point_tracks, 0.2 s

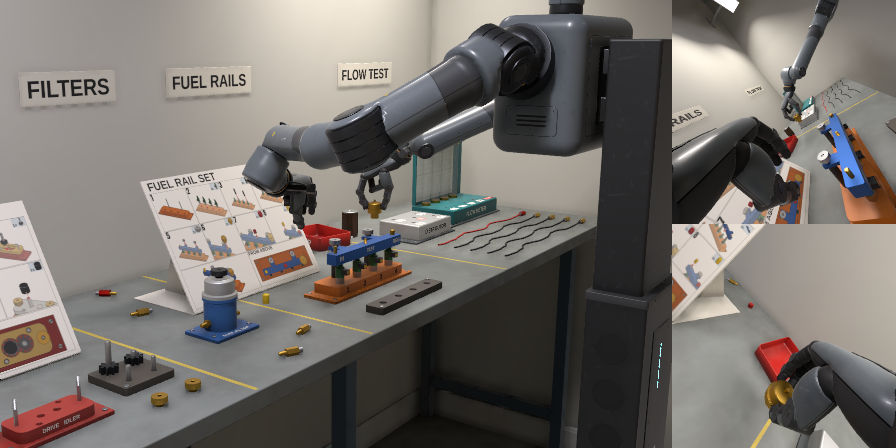R 104 -53 2198, 0 98 22, -93 -8 36, 31, tips 16 23 123, 26 71 125, 6 70 124, -13 41 58. L -69 -18 1783, 13 78 62, -26 63 -73, 33, tips 17 -22 123, 26 -71 125, 6 -71 125, -13 -40 67. Base. Camera 544, 0 -98 -21
0: (374.6, 158.6, 2.172)
1: (383.0, 203.8, 2.189)
2: (365.0, 202.3, 2.207)
3: (0.016, 0.023, 0.123)
4: (0.026, 0.071, 0.125)
5: (0.006, 0.070, 0.124)
6: (-0.013, 0.041, 0.058)
10: (294.1, 169.5, 1.709)
11: (299.4, 222.2, 1.763)
12: (306.6, 207.1, 1.802)
13: (0.017, -0.022, 0.123)
14: (0.026, -0.071, 0.125)
15: (0.006, -0.071, 0.125)
16: (-0.013, -0.040, 0.067)
base: (0.000, 0.000, 0.000)

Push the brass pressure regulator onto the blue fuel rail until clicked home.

0: (377.0, 148.3, 2.129)
1: (383.0, 194.3, 2.149)
2: (370.0, 193.4, 2.162)
3: (0.021, 0.058, 0.110)
4: (0.024, 0.051, 0.119)
5: (0.006, 0.052, 0.117)
6: (-0.013, 0.042, 0.057)
10: (294.1, 169.5, 1.708)
11: (299.3, 222.3, 1.763)
12: (306.5, 207.0, 1.802)
13: (0.017, -0.021, 0.124)
15: (0.006, -0.072, 0.124)
16: (-0.013, -0.040, 0.066)
